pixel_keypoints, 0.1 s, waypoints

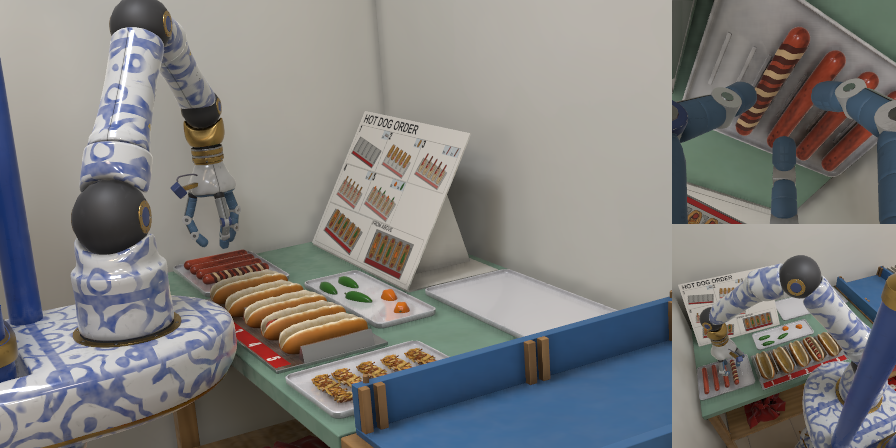R -224 27 2103, 10 97 24, -41 -18 89, 43, tips 0 -29 147, 25 15 147, -26 15 147. Base. Camera 609, -9 -97 -24

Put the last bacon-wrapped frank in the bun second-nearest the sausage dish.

R383456509396551510386542508i500500500m500500500 B500500500
